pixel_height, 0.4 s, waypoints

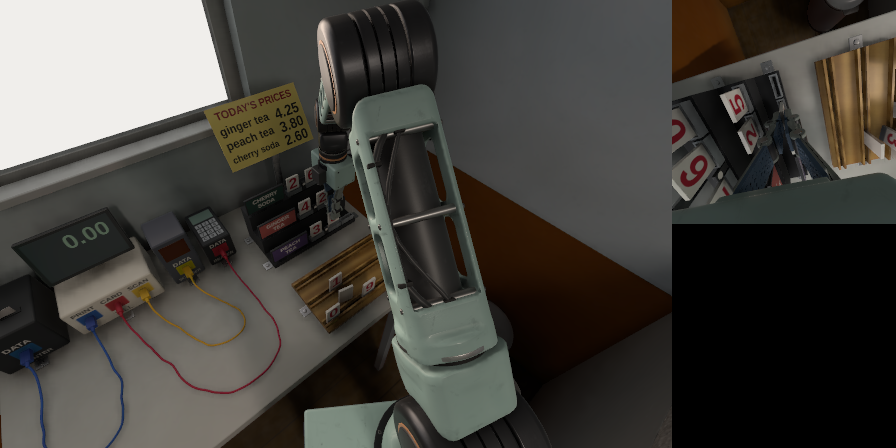R -7 595 581, 0 100 1, 61 1 -80, 4. Base. Head -5 48. Camera 665, 0 74 67, 100 0 0

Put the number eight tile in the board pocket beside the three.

R332214056500500500496 B500500500
